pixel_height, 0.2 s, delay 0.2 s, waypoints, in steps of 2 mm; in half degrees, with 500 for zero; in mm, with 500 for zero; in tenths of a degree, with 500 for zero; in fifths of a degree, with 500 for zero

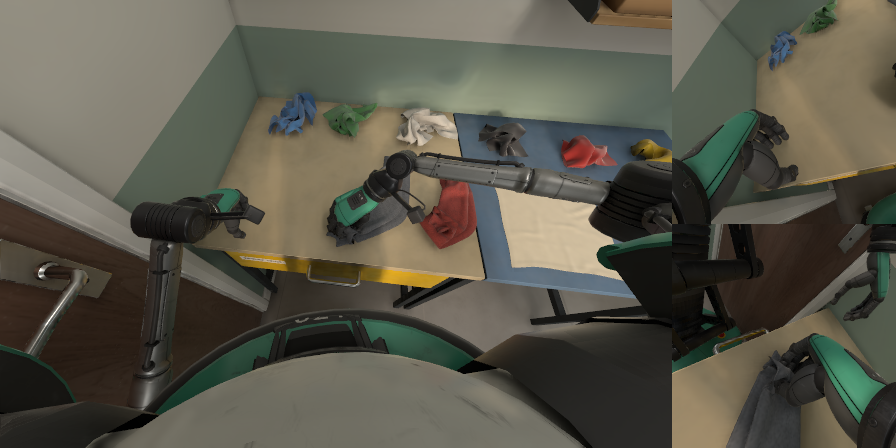R 41 525 258, -1 100 0, -93 -1 -37, 15, tips 16 36 122, 21 64 124, 4 68 124, -13 65 121, -28 67 109. L -211 462 247, 1 100 0, 9 -1 -100, 42, tips 15 -19 124, 21 -75 125, 4 -76 125, -13 -76 122, -27 -78 109. Base. Head -8 57. Camera 1321, 1 88 47, 100 -1 0

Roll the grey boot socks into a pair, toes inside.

R349231396499500499519t499485503i500507501m500502501r500505500l500505500 L242222429500500500501t500499500i500500500m500500500r500500500l500500500 B500500500
